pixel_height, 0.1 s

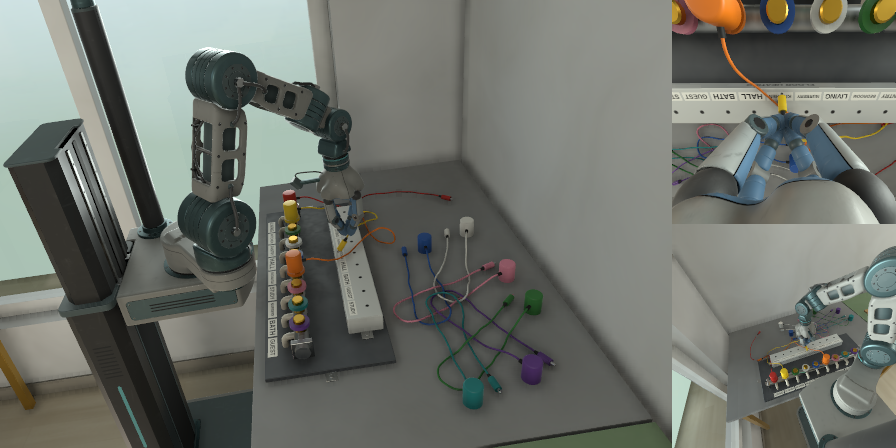R -42 668 1092, 4 100 0, 63 -3 78, 0, tips 0 -8 160, 11 0 162, 0 9 160, -12 0 162. Base. Camera 782, -5 52 85, 100 10 0

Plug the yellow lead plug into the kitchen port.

R344223121503500472500t500512494i483500491m500488494r517500491
